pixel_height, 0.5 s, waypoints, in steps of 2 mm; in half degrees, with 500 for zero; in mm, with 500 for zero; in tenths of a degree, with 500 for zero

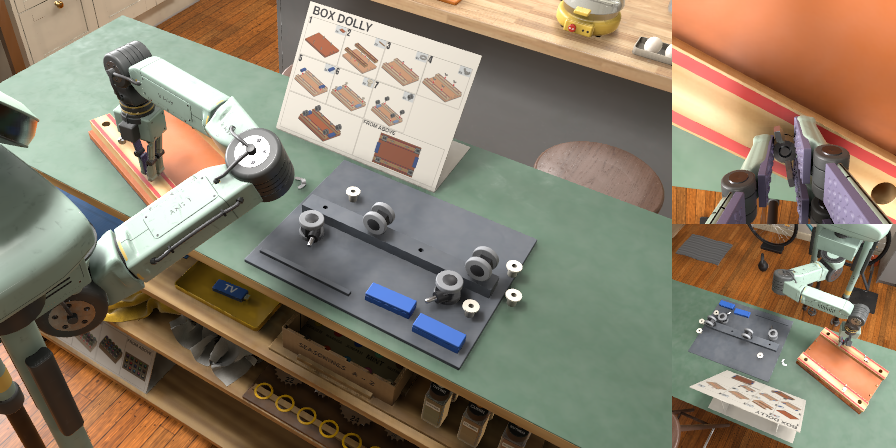R -365 944 1139, 0 100 1, 91 1 -41, 13. Base. Camera 1894, 2 69 72, 100 -2 0

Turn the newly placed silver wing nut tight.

R149167475499638501487 B500501500
